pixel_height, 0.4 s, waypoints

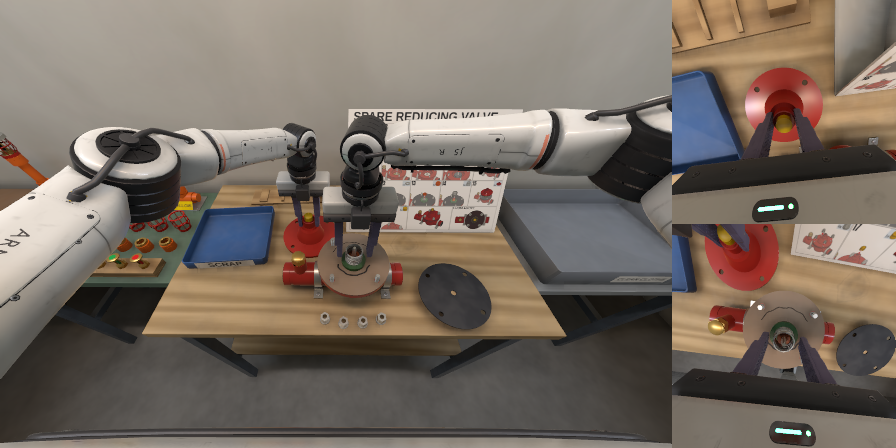R 42 419 297, 0 100 -1, 100 0 0, 56. L -81 498 458, 0 100 0, 100 0 0, 38. Base. Head 0 48. Camera 565, 0 74 67, 100 0 0

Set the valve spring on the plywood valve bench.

R353253132500500500500 L308220069500500500490
